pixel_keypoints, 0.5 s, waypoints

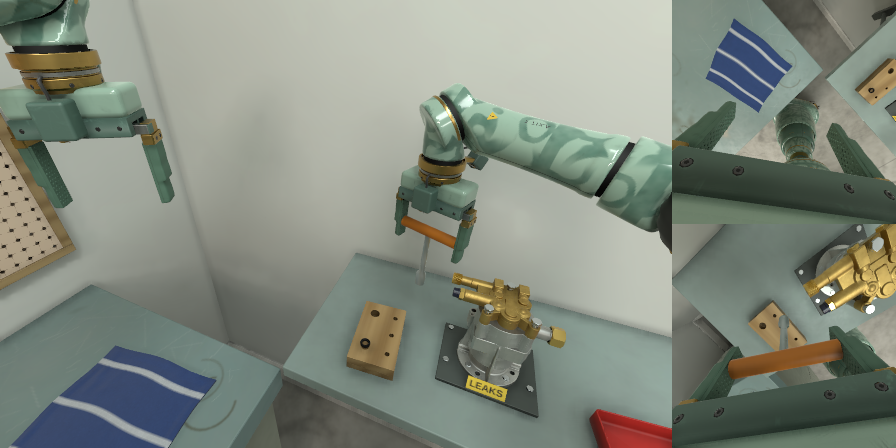R 160 29 552, 0 85 53, 69 38 -61, 104. L -269 -37 380, 0 84 54, 99 -6 9, 110. Base. Camera 1412, 0 -84 -54

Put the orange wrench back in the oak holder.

R563477591560533589552587573 L232293498
